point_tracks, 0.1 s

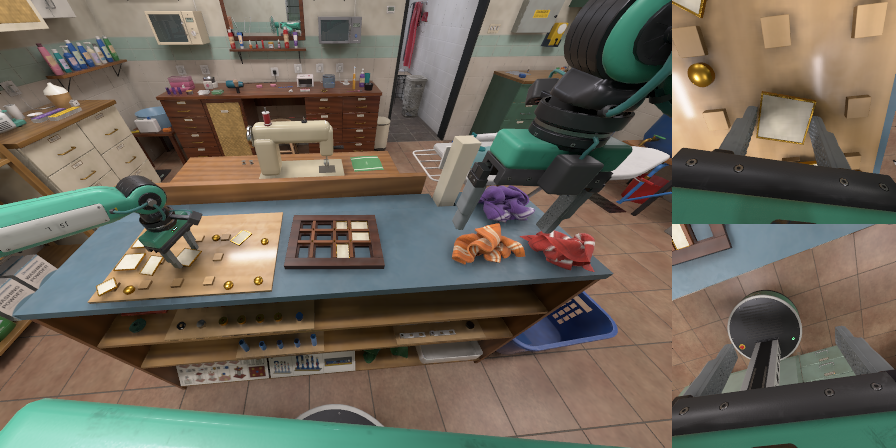R 239 -4 318, 0 73 69, 100 4 -5, 110. L -427 87 635, 0 72 69, -21 67 -71, 58. Base. Camera 531, 0 -72 -69
0: (561.6, 136.4, 0.236)
1: (456.1, 218.2, 0.322)
2: (550.6, 222.1, 0.315)
10: (162.2, 223.0, 0.553)
11: (174.7, 264.8, 0.608)
12: (193.6, 243.4, 0.663)
base: (0.000, 0.000, 0.000)

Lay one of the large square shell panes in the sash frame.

0: (561.8, 136.4, 0.236)
1: (456.1, 218.2, 0.321)
2: (550.5, 222.2, 0.315)
10: (162.3, 223.0, 0.553)
11: (175.6, 263.8, 0.610)
12: (193.0, 244.3, 0.661)
